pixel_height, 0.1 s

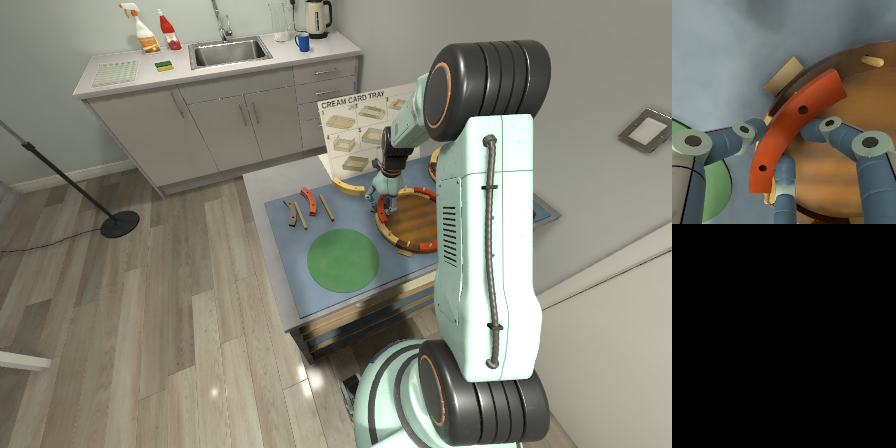R 160 623 548, 0 100 -1, 99 0 -13, 32, tips 0 -25 146, 21 13 146, -19 13 146. Base. Head -22 53. Camera 696, 0 80 60, 100 0 0

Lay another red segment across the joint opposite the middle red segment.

R381207062500500500496t500502499i499499500m501498500
